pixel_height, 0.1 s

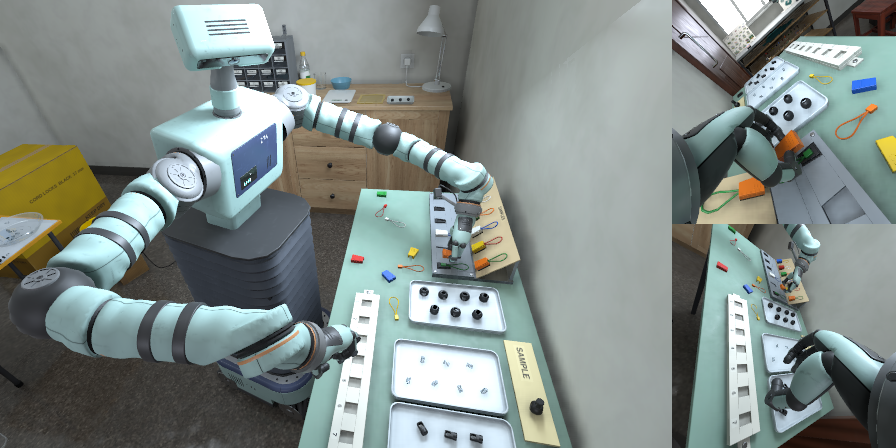R -33 526 299, 1 100 0, 82 -1 57, 15, tips 14 20 91, 14 59 91, 5 36 62. L 259 634 646, -16 99 1, 17 2 98, 8, tips 15 -24 90, 15 -53 91, 5 -38 53. Base. Camera 688, -4 62 79, 100 6 0

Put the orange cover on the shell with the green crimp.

R336362162500500500501t500499500m500500500 L449259041500501500492t501490496i502510495m500500500 B500500500
